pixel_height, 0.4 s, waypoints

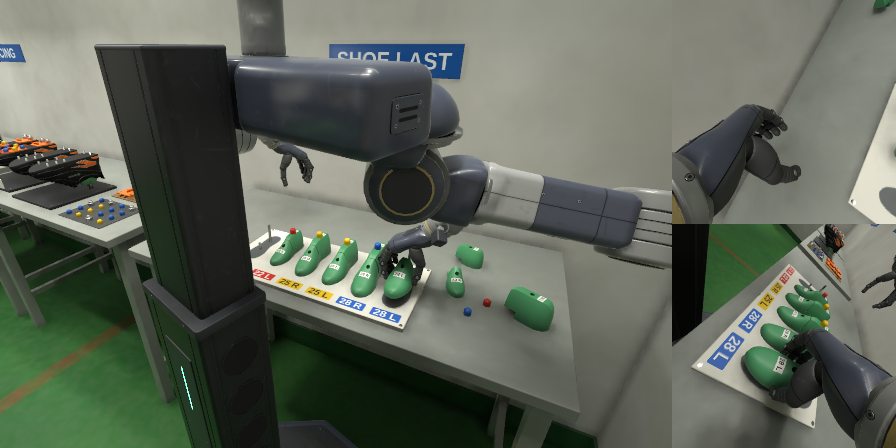R 153 486 694, 0 100 1, -89 -1 45, 48, tips 15 15 124, 21 79 125, 4 77 126, -12 74 122, -28 74 109. L -127 389 1091, 0 100 0, -88 0 -48, 60, tips 15 -9 125, 21 -84 125, 4 -84 125, -12 -85 122, -28 -87 109. Base. Camera 545, 0 45 89, 100 0 0

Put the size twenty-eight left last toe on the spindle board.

R399278051499501499485t501532492i500484497m500490498r499495499l500500500 L296180155t500501500i500500500m500500500r500500500l500501500 B500500500
